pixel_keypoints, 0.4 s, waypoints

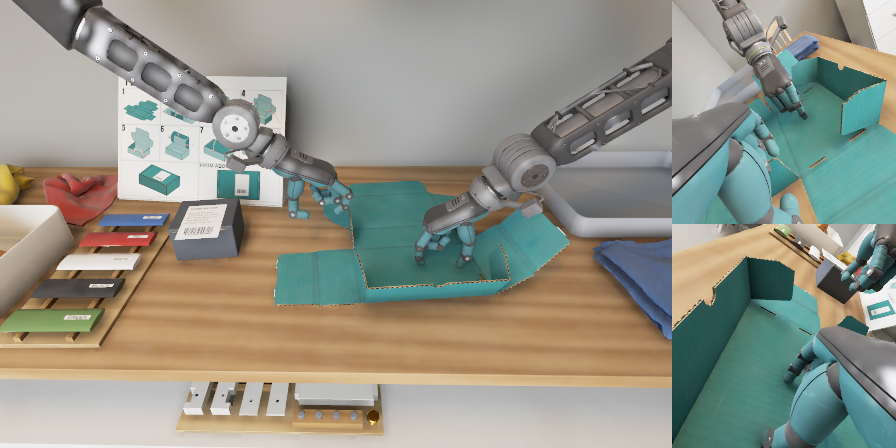R 195 69 710, 1 84 54, -99 -5 9, 36, tips 15 11 124, 15 82 125, 6 44 75, -10 40 66. L -25 -13 710, 17 82 54, -98 16 8, 29, tips 16 -17 107, 16 -77 108, 6 -44 75, -10 -40 66. Base. Camera 471, -1 -83 -55

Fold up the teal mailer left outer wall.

R610481514620563513583560516t500498500i500519499m500500500r500500500 L437459467440546471469543463t500500500i500500500m500500500r500500500 B500500500
